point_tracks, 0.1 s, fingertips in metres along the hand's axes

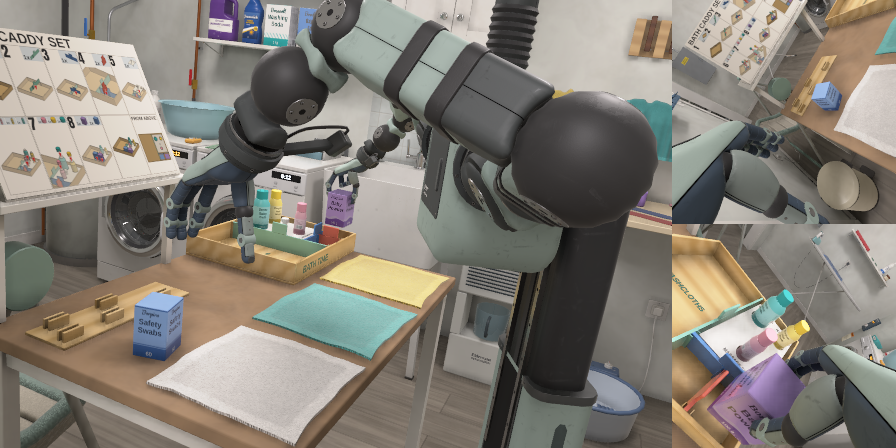R 15 -71 1572, -12 96 26, -90 -22 37, 50, tips 12 8 105, 20 70 105, 5 70 105, -8 36 47. L -130 19 638, -12 96 25, 77 25 -59, 81, tips 13 10 103, 18 -89 104, 3 -89 105, -11 -90 102. Base. Camera 480, 12 -96 -25
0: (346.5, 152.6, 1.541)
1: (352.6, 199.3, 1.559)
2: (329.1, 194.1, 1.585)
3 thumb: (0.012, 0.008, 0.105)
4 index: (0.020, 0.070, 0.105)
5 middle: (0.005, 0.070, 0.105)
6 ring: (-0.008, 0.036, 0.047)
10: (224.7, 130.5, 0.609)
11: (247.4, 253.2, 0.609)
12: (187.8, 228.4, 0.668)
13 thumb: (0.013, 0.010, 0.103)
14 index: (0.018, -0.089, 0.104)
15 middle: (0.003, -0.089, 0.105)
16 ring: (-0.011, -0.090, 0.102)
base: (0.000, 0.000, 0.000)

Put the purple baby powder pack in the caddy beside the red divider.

0: (346.2, 154.6, 1.541)
1: (349.5, 200.7, 1.561)
2: (330.9, 196.5, 1.582)
3 thumb: (0.014, 0.031, 0.101)
4 index: (0.019, 0.057, 0.103)
5 middle: (0.005, 0.059, 0.102)
10: (224.7, 130.5, 0.608)
11: (247.6, 253.3, 0.609)
12: (187.9, 228.4, 0.668)
